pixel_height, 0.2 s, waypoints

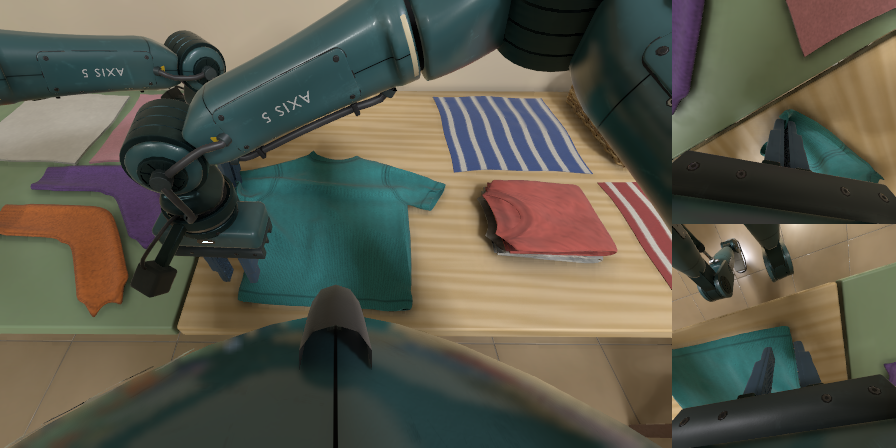R -130 376 213, 3 100 1, -100 3 6, 27. L -189 403 422, -2 100 0, 70 1 72, 3. Base. Head 0 52. Camera 427, 0 79 62, 100 0 0

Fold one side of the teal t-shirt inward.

R240275042499500499500 L232178024500500500497 E501500
